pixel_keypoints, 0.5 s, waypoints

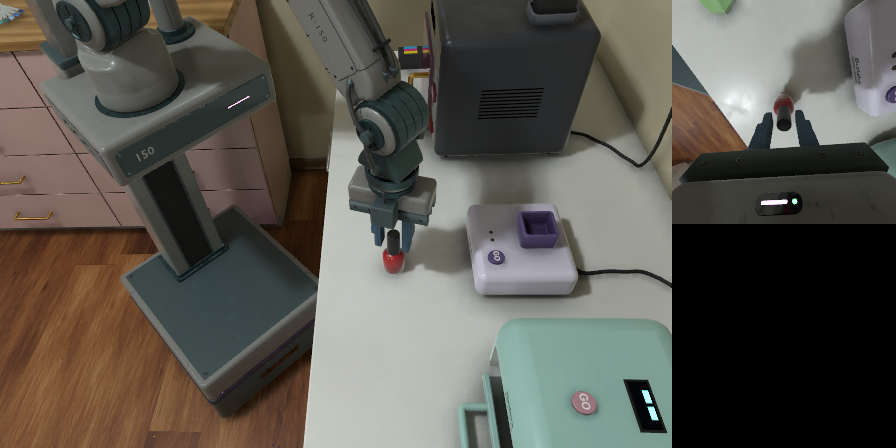R 86 24 754, 10 66 75, 93 21 -31, 31. Camera 660, -9 -65 -75

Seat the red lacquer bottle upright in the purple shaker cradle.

R558420480552507477564512489
